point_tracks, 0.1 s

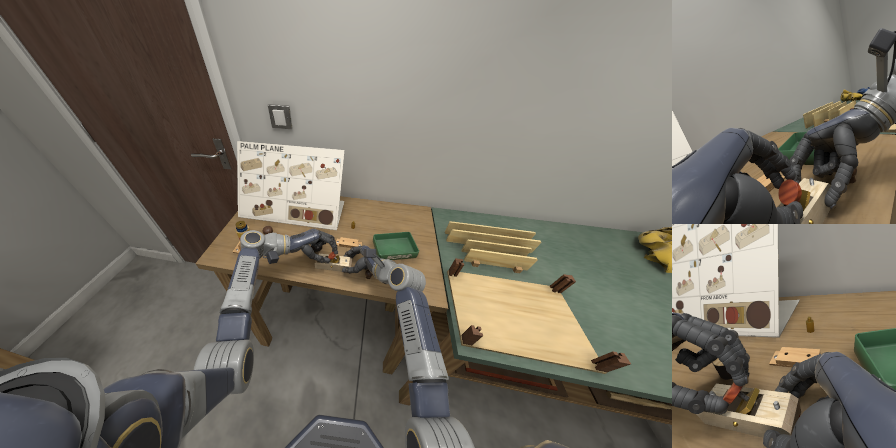R 36 133 740, -71 40 57, 19 -68 71, 32, tips 16 25 124, 24 72 125, 6 73 125, -10 43 56, -22 41 51. L -19 99 722, 70 59 40, -63 78 -4, 21, tips 16 -29 124, 23 -66 125, 6 -65 125, -10 -40 59, -22 -40 54. Base. Head 6 43. Camera 625, 0 -73 -68
0: (375.5, 251.3, 0.671)
1: (344.6, 269.8, 0.721)
2: (347.0, 257.1, 0.758)
3: (0.016, 0.025, 0.124)
4: (0.024, 0.072, 0.125)
5: (0.006, 0.073, 0.125)
6: (-0.010, 0.043, 0.056)
7: (-0.022, 0.041, 0.051)
10: (300.7, 232.5, 0.674)
11: (325.0, 258.9, 0.721)
12: (333.0, 248.9, 0.723)
13: (0.016, -0.029, 0.124)
14: (0.023, -0.066, 0.125)
15: (0.006, -0.065, 0.125)
16: (-0.010, -0.040, 0.059)
17: (-0.022, -0.040, 0.054)
base: (0.000, 0.000, 0.000)
head: (0.106, 0.751)

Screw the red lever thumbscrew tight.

0: (375.6, 251.8, 0.672)
1: (345.1, 268.5, 0.728)
2: (346.7, 259.5, 0.754)
3: (0.018, 0.058, 0.112)
4: (0.021, 0.054, 0.121)
5: (0.006, 0.059, 0.121)
6: (-0.011, 0.043, 0.056)
7: (-0.021, 0.041, 0.052)
10: (300.9, 232.7, 0.675)
11: (326.0, 259.6, 0.716)
12: (332.4, 248.5, 0.730)
13: (0.016, -0.030, 0.124)
14: (0.023, -0.067, 0.125)
15: (0.006, -0.066, 0.125)
17: (-0.021, -0.040, 0.054)
head: (0.104, 0.751)
